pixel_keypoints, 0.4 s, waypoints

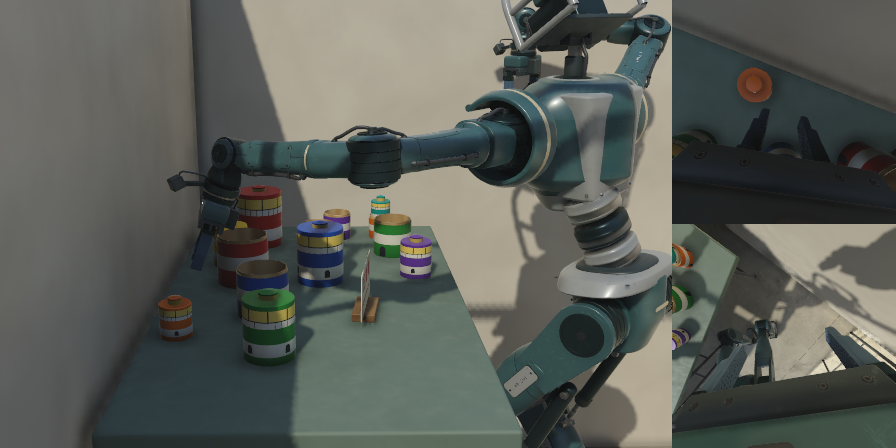R 474 -311 2116, 0 96 27, 67 -20 71, 110. L -259 66 1545, -34 92 21, -14 -27 95, 40. Base. Camera 602, 0 -96 -27

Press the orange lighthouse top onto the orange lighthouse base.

L358489464339573464337588463 B500500500
